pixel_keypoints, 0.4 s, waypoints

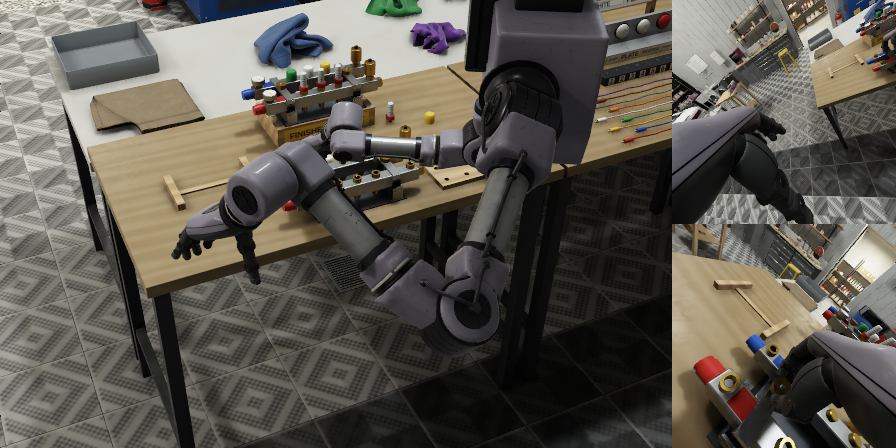R -56 -123 2187, 0 80 60, -65 -46 60, 22, tips 16 28 124, 22 65 125, 5 66 125, -12 43 55, -28 40 51. L -167 57 1360, 1 79 61, 76 40 -52, 96, tips 15 12 123, 26 -105 124, 5 -106 125, -16 -106 122, -40 -102 103. Base. Camera 1335, -1 -79 -61

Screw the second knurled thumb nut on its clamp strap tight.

R476362500476428501477420499t502526490i499487496m500486494r500501500l500500500 L385460500418577500366530500t500500500 B500500500
